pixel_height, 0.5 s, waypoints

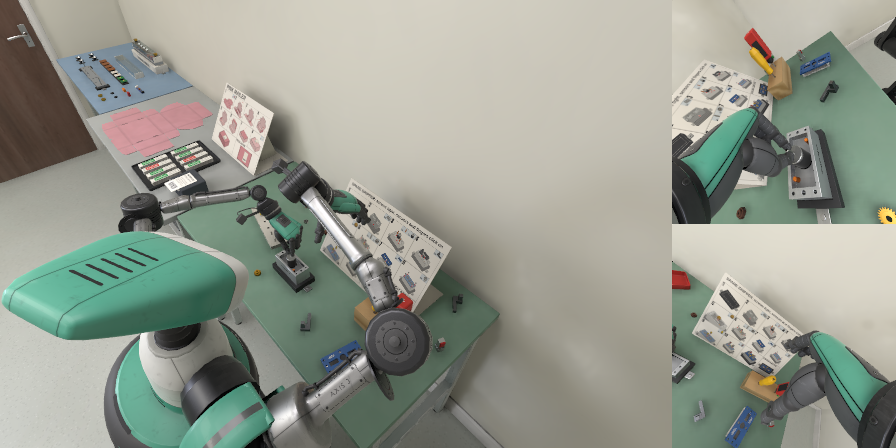R -2 621 628, 0 100 0, 77 0 64, 96, tips 15 -12 123, 21 106 124, 4 106 125, -13 107 122, -28 104 102. L -158 918 811, 8 99 -8, -82 11 56, 0, tips 15 -37 124, 16 -53 126, 6 -45 63, -10 -43 56, -22 -42 51. Base. Camera 1036, -1 70 72, 100 1 0

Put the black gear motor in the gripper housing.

R337226415 L290252114500500500501t501492498i501509497m500501500r500501500l501500500 B500500500
